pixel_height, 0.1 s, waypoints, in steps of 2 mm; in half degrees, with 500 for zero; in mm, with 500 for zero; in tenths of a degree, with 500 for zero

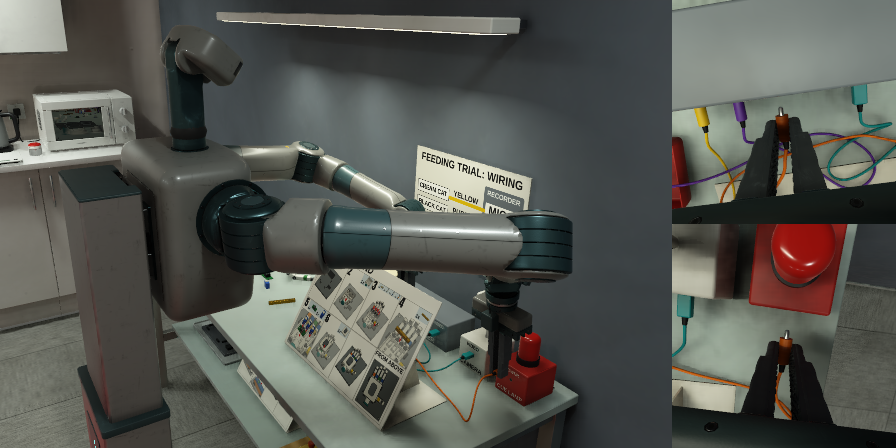R 371 745 1112, 8 99 6, 53 0 -85, 13. L 197 744 1412, 3 100 3, 53 1 -85, 13. Base. Camera 1638, 0 34 94, 100 -1 0

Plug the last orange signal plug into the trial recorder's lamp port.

R499378432500500500487 L413319432505500491487 B500500500
